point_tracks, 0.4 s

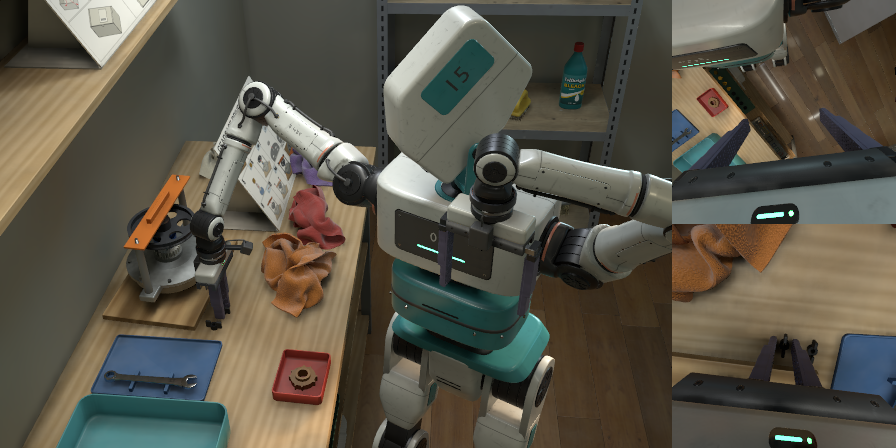R -279 208 1916, 4 79 61, -21 60 -77, 28. L 244 112 1293, 4 79 61, 84 30 -45, 128. Base. Camera 1330, -4 -79 -61
0: (214.5, 270.7, 1.843)
1: (224.4, 301.0, 1.934)
2: (218.1, 314.4, 1.897)
10: (488.2, 233.5, 1.221)
11: (524.8, 306.1, 1.260)
12: (442.3, 275.4, 1.327)
base: (0.000, 0.000, 0.000)

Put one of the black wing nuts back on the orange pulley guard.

0: (213.9, 267.1, 1.836)
1: (222.7, 299.9, 1.921)
2: (218.5, 308.8, 1.897)
